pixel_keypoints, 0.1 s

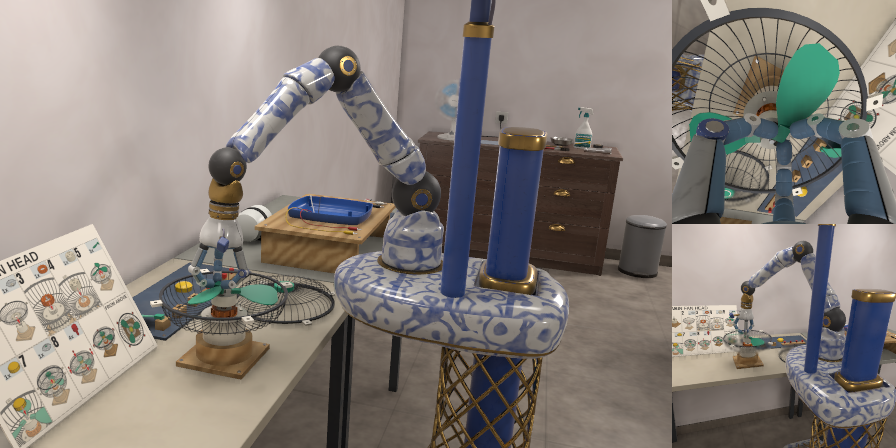R -245 129 1381, -12 97 22, -94 -19 30, 15, tips 0 -16 132, 14 8 132, -13 8 132. Base. Camera 682, 4 -96 -28

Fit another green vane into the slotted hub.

R387510501386596502377592499t500506496i490494493m509495494
